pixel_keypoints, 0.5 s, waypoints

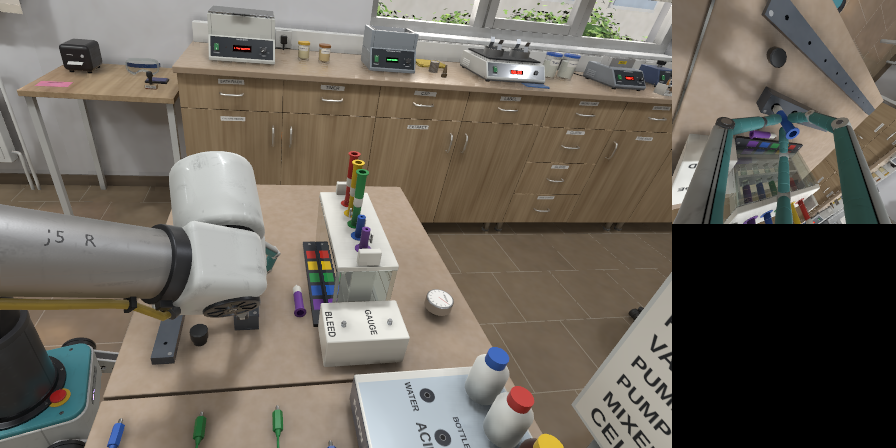R -144 101 624, -12 42 90, -13 -91 40, 12, tips 0 -11 199, 12 7 199, -12 7 199. Base. Camera 526, 10 -83 -55

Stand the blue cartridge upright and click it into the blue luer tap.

R401569516410612517409595509t500501500i489498496m511498497 B500500500
